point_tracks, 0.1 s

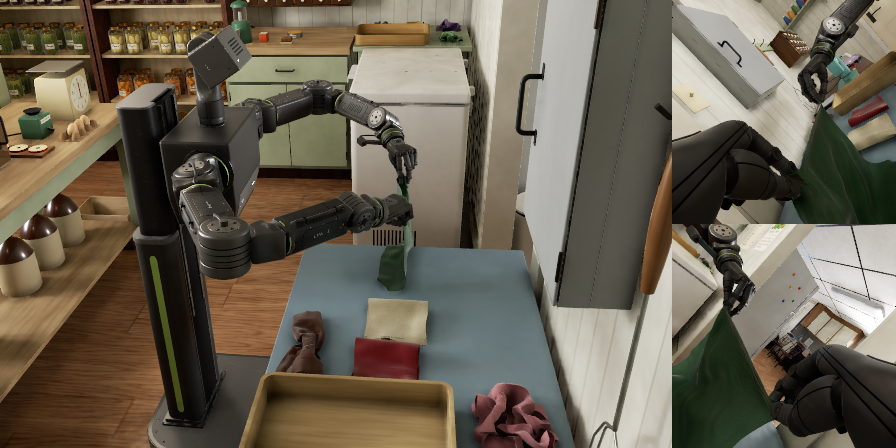R 148 -2 1505, 38 57 73, 57 -76 30, 0, tips 14 38 102, 19 47 105, 4 44 104, -8 36 47, -19 35 43. L 177 -117 1720, 18 98 -3, -25 8 97, 0, tips 12 -36 106, 22 -43 106, 2 -39 106, -8 -36 47, -18 -35 43. Base. Camera 1675, -3 -88 -47
0: (382.1, 190.5, 1.418)
1: (396.8, 225.3, 1.502)
2: (401.5, 218.6, 1.508)
3: (0.014, 0.038, 0.102)
4: (0.019, 0.047, 0.105)
5: (0.004, 0.044, 0.104)
6: (-0.008, 0.036, 0.047)
7: (-0.019, 0.035, 0.043)
10: (393.7, 134.2, 1.724)
11: (400.8, 179.2, 1.730)
12: (403.5, 178.1, 1.711)
13: (0.012, -0.036, 0.106)
14: (0.022, -0.043, 0.106)
15: (0.002, -0.039, 0.106)
16: (-0.008, -0.036, 0.047)
17: (-0.018, -0.035, 0.043)
base: (0.000, 0.000, 0.000)

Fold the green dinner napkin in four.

0: (373.9, 177.6, 1.399)
1: (390.5, 213.6, 1.482)
2: (395.6, 207.0, 1.487)
3: (0.014, 0.043, 0.101)
4: (0.019, 0.042, 0.104)
5: (0.005, 0.042, 0.103)
7: (-0.018, 0.035, 0.043)
10: (387.6, 122.9, 1.703)
11: (395.4, 168.4, 1.708)
12: (398.2, 167.1, 1.689)
13: (0.013, -0.053, 0.100)
14: (0.018, -0.035, 0.103)
15: (0.004, -0.032, 0.102)
16: (-0.009, -0.035, 0.047)
